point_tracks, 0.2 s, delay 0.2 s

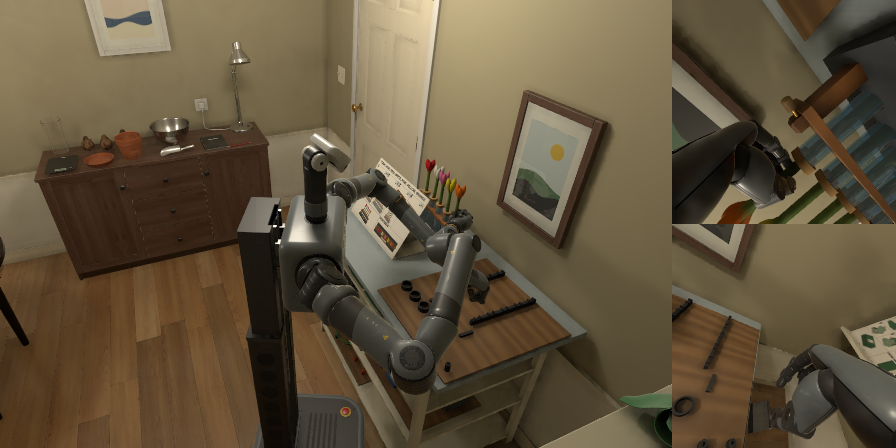R 379 217 1271, -1 82 57, 100 4 -3, 15, tips 17 25 123, 25 68 125, 6 44 75, -13 40 67. L 501 -42 1845, -7 -57 82, -99 -2 -10, 8, tips 17 -34 123, 25 -59 125, 6 -58 125, -14 -43 57. Base. Camera 1186, 0 -83 -56
0: (475.5, 266.5, 1.203)
1: (461.3, 298.4, 1.272)
2: (473.5, 298.9, 1.271)
3: (0.017, 0.025, 0.123)
4: (0.025, 0.068, 0.125)
5: (0.006, 0.044, 0.075)
6: (-0.013, 0.040, 0.067)
10: (464.4, 229.9, 1.747)
11: (452.3, 212.9, 1.843)
12: (458.8, 213.0, 1.846)
13: (0.017, -0.034, 0.123)
14: (0.025, -0.059, 0.125)
15: (0.006, -0.058, 0.125)
16: (-0.014, -0.043, 0.057)
base: (0.000, 0.000, 0.000)

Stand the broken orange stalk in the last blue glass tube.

0: (475.5, 266.5, 1.203)
1: (461.4, 298.4, 1.272)
2: (473.5, 298.9, 1.271)
4: (0.026, 0.067, 0.125)
6: (-0.013, 0.040, 0.066)
10: (464.3, 229.8, 1.748)
11: (451.5, 212.8, 1.844)
12: (459.4, 213.0, 1.847)
13: (0.017, -0.030, 0.123)
14: (0.025, -0.063, 0.125)
15: (0.006, -0.062, 0.125)
16: (-0.013, -0.043, 0.057)
